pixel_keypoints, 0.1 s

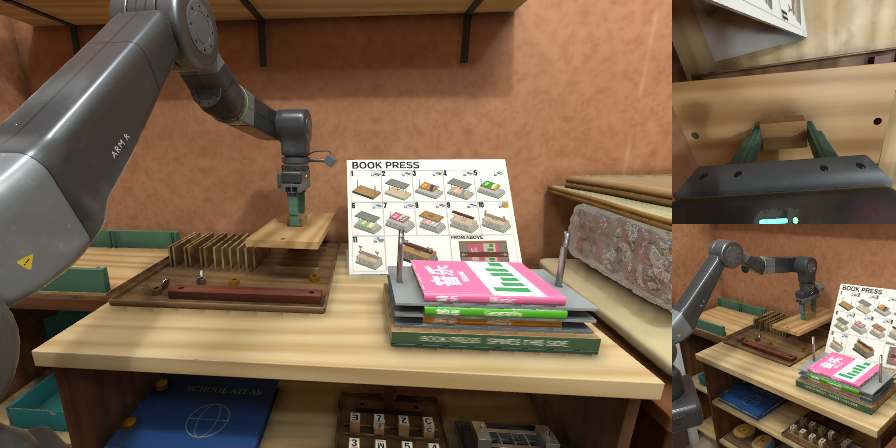R -96 -14 845, 0 97 23, -12 23 -97, 60. Base. Camera 1118, 0 -97 -24

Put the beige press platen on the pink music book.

R453393436457468432447475438 B500500500
